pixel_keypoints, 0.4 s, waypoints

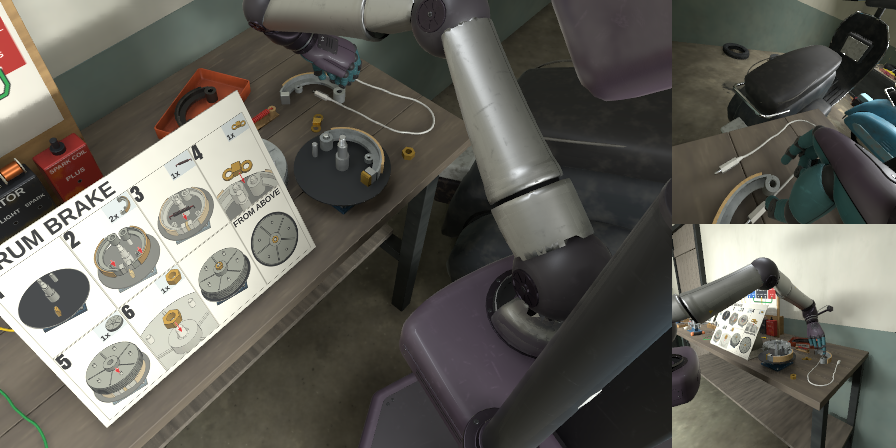R 3 -295 1149, 2 34 94, 100 7 -5, 28, tips 15 17 124, 15 76 126, 6 44 74, -10 40 66, -22 39 59. Base. Camera 843, 0 -57 -82

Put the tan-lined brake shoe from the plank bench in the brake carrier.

R496226515492282515511291508t500500500i501500500m500500499r500500500l500500500 B500500500
